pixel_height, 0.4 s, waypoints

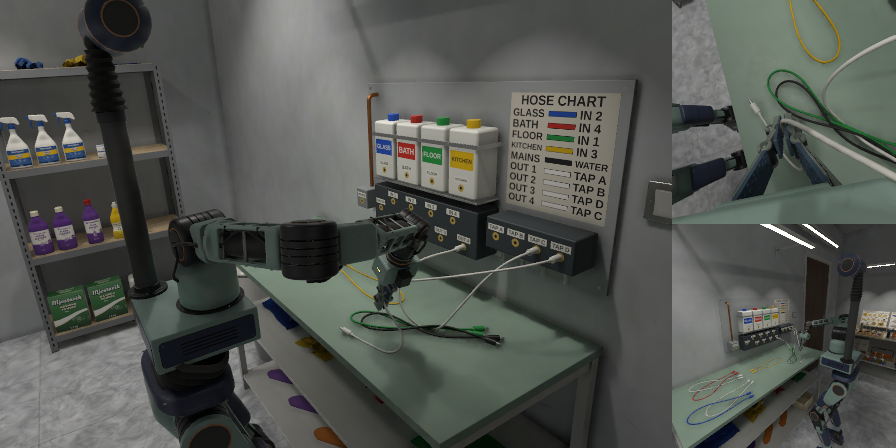R 84 587 1086, -21 87 44, 90 0 43, 4. Base. Camera 700, -2 32 95, 100 6 0

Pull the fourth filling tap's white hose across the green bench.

R378305095501469501502 B500500500
